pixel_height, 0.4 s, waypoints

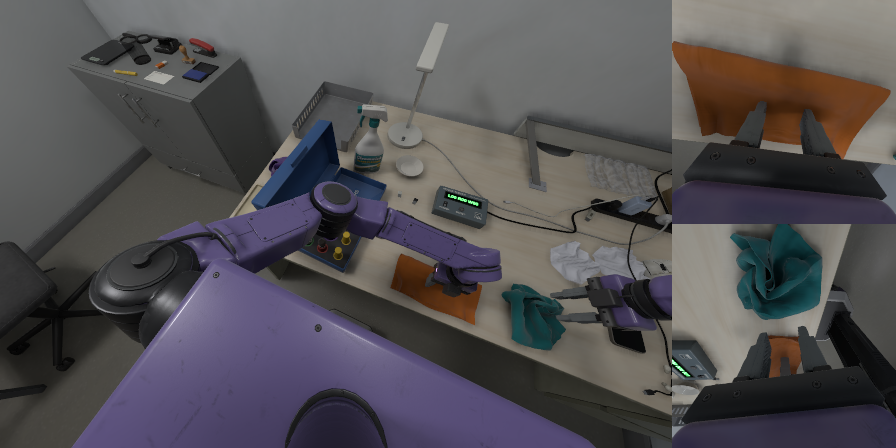R 532 554 75, -24 97 4, -16 0 -99, 40. L 304 671 150, 0 100 0, 92 0 -39, 49. Base. Head 25 62. Camera 697, 0 88 47, 100 0 0

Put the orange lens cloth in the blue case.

R562306143 L436286013500500500500
